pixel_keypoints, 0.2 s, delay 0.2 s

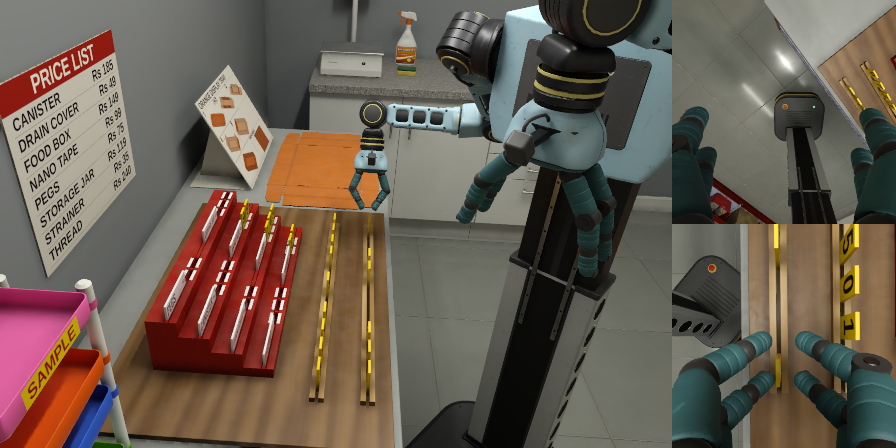R 81 -51 1362, -6 99 13, -100 -6 3, 17, tips 19 -17 131, 19 17 131, -19 16 131, -19 -16 131. L 200 5 554, -4 86 52, -73 -37 57, 112, tips 19 66 131, 19 -66 131, -19 -66 131, -19 66 131. Base. Camera 774, 4 -86 -51

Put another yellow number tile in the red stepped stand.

R536411512539482512528481512t500500500i500501500m500500500r500500500 L721339501 B500500500
